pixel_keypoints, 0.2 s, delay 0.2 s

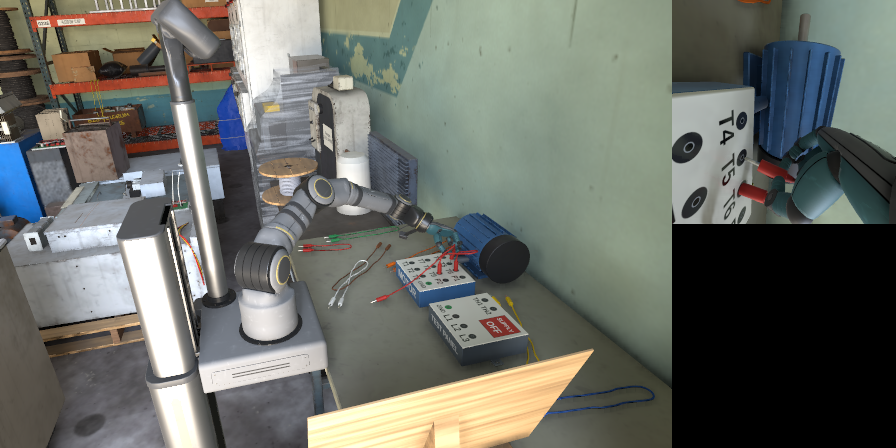R 354 89 1388, 37 86 -34, 91 -26 32, 2, tips 15 28 90, 17 47 92, 6 38 51. Base. Camera 764, -6 -91 -41

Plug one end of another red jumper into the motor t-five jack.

R600494502616546503619545501t502511495i501490494m500500501
